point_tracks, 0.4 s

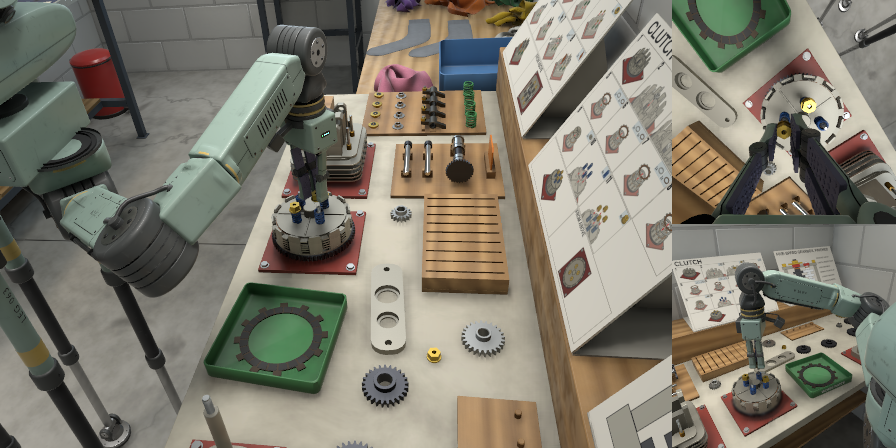R -34 -61 986, 9 79 61, -69 -39 61, 16. Base. Camera 691, -9 -79 -61
0: (306.8, 125.6, 0.913)
1: (322.2, 191.4, 0.974)
2: (308.3, 184.0, 0.997)
base: (0.000, 0.000, 0.000)

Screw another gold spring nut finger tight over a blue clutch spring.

0: (307.4, 131.1, 0.919)
1: (319.0, 194.3, 0.986)
2: (311.2, 190.1, 0.998)
